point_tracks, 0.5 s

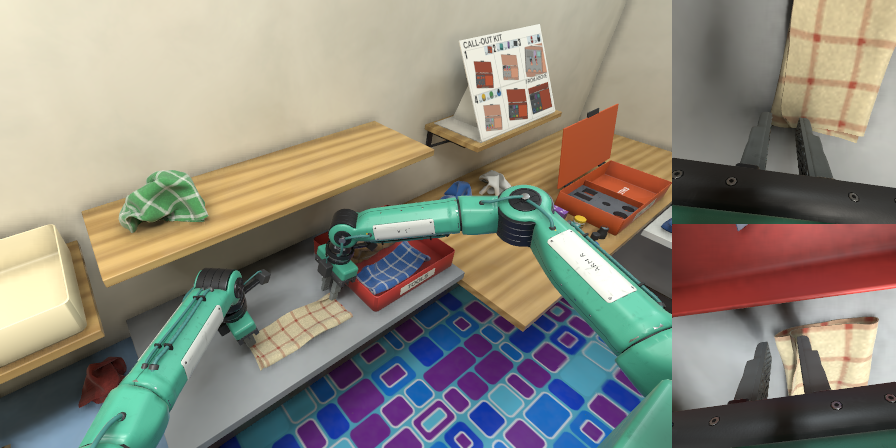R -17 175 975, -18 79 58, 59 56 -58, 26. L -207 262 865, 9 68 73, 59 56 -58, 24. Base. Camera 1605, -1 -79 -61
0: (337.0, 255.7, 0.906)
1: (323.5, 283.8, 0.989)
2: (333.7, 295.5, 0.962)
10: (231.4, 309.0, 0.778)
11: (250.6, 342.1, 0.853)
12: (242.1, 328.4, 0.878)
base: (0.000, 0.000, 0.000)

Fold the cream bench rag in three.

0: (346.5, 262.6, 0.880)
1: (325.4, 281.4, 0.973)
2: (335.4, 295.8, 0.955)
10: (238.1, 319.2, 0.752)
11: (251.6, 343.3, 0.845)
12: (242.4, 326.7, 0.863)
